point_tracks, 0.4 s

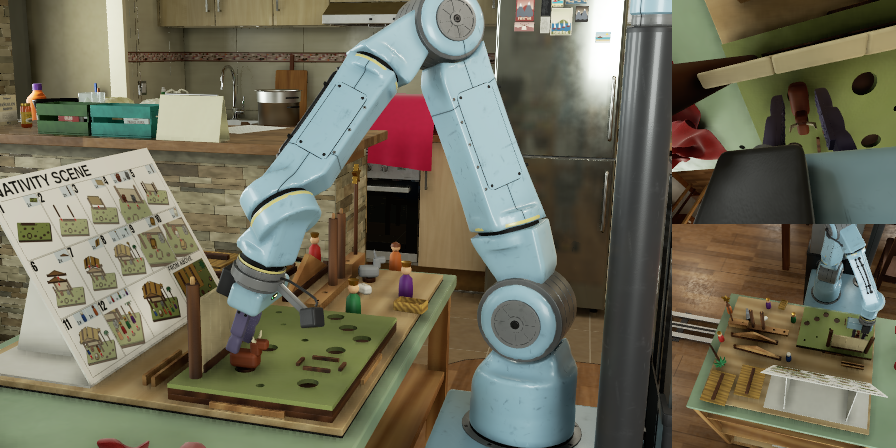R -130 153 1039, -32 90 29, 30 -20 93, 31. Base. Camera 446, 0 -98 -21
0: (262.4, 258.8, 1.004)
1: (227.1, 347.1, 1.016)
2: (243.4, 334.1, 1.063)
base: (0.000, 0.000, 0.000)

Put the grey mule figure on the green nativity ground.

0: (279.9, 223.8, 1.037)
1: (245.8, 310.1, 1.047)
2: (259.7, 298.9, 1.095)
